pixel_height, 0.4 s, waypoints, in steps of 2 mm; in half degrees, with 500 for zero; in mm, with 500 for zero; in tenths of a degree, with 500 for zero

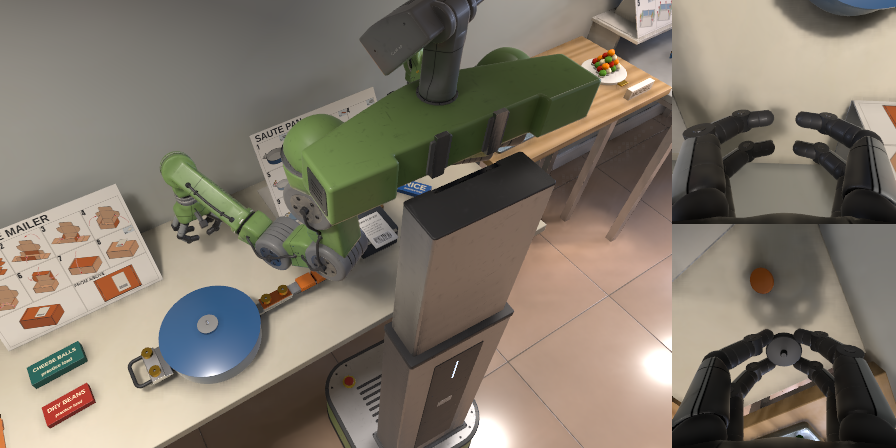R 222 1155 1392, 1 100 0, -1 0 100, 21, tips 19 -18 146, 18 19 146, -18 18 146, -18 -18 146. L -411 1099 894, -2 100 4, -85 0 -53, 21, tips 18 19 130, 18 -18 130, -18 -17 130, -18 18 130. Base. Camera 2041, -3 77 64, 100 3 0

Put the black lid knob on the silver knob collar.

R412115463499456501485t499509497i500488496m500489496r500512496 L200232471499499500501t500500500i500500500m500500500r500500500 B500500500
